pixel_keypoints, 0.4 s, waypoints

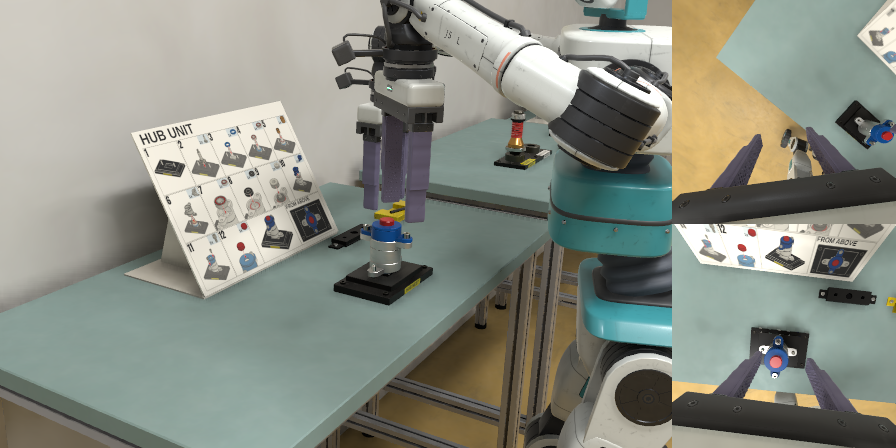R 85 -48 1364, -3 95 31, 56 -24 79, 80. L 88 -28 1034, -2 95 32, -27 -31 91, 80. Base. Camera 531, 2 -95 -31

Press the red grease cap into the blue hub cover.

R538322553518425557553411547 L569333501552451501579482500 B500500500
